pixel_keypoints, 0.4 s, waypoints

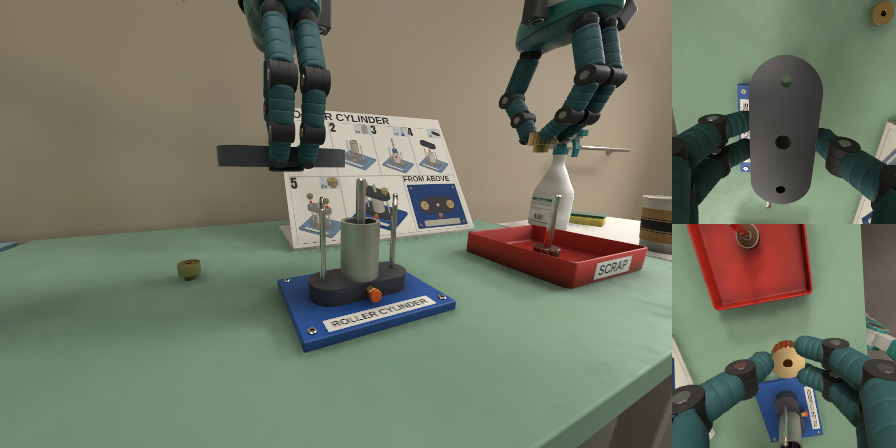R 237 -109 280, 0 97 23, 23 23 -95, 15, tips 0 -16 145, 12 16 146, -12 16 146. L -46 -68 222, -1 98 21, -39 -20 90, 40, tips 0 28 145, 12 -29 146, -12 -29 147. Base. Head 1 13. Camera 141, 0 -98 -22

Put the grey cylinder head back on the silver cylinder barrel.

R728172499695358475713355525t500518492i500485494m500485494 L524165569510383531532377604t500479492i500518495m500518495
